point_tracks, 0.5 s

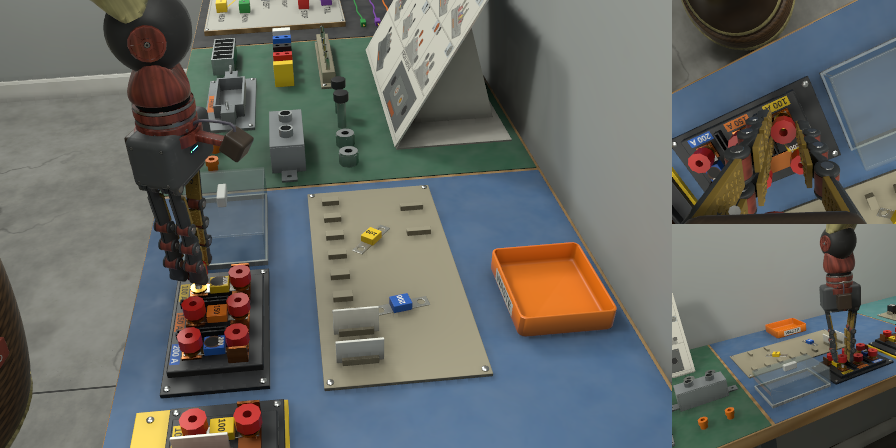R -167 40 854, 5 82 58, 31 -56 77, 23. Camera 583, -4 -82 -57
0: (175.8, 169.6, 0.785)
1: (184.7, 268.4, 0.838)
2: (201.6, 246.5, 0.871)

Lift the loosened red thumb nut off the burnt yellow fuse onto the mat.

0: (193.8, 139.9, 0.772)
1: (195.7, 237.8, 0.832)
2: (224.3, 224.4, 0.851)
